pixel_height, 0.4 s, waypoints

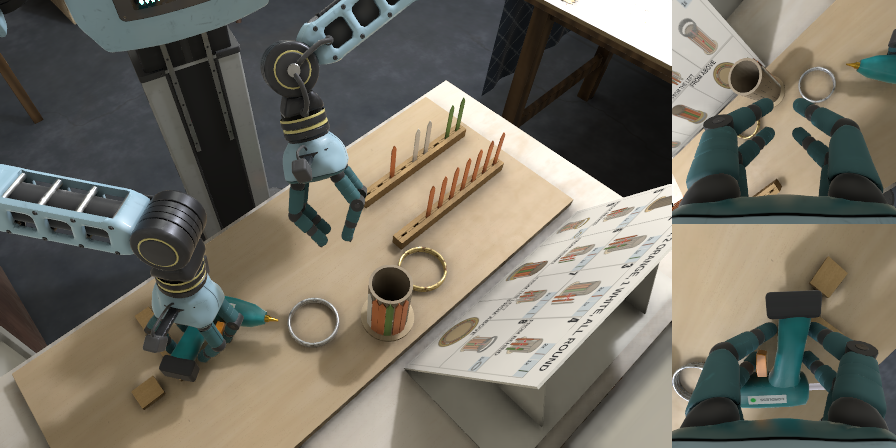R -212 707 298, -7 98 -17, -97 -2 25, 29, tips 19 -15 131, 19 31 131, -19 27 131, -19 -33 131. L -20 619 422, 23 82 -52, -97 26 -2, 19, tips 19 17 131, 19 -19 131, -19 -18 131, -19 18 131. Base. Camera 777, -2 82 57, 100 3 0

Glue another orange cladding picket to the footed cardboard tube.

R206336073500500500485t500505498i499494499m499494499r500505500 L369207157504536510487t500494498i500509497m500509497r500492497 B500500500
